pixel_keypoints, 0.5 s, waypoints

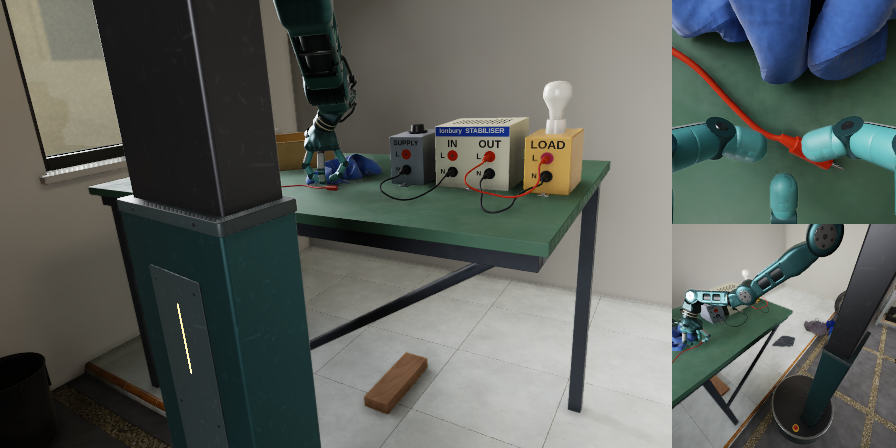R -30 -113 1336, 7 95 31, 82 12 -56, 26, tips 0 -21 137, 19 11 137, -19 11 137. Base. Camera 305, -8 -95 -30

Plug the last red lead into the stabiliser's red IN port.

R486385506484448505494450508t500500500i500500500m500500500 B500500500
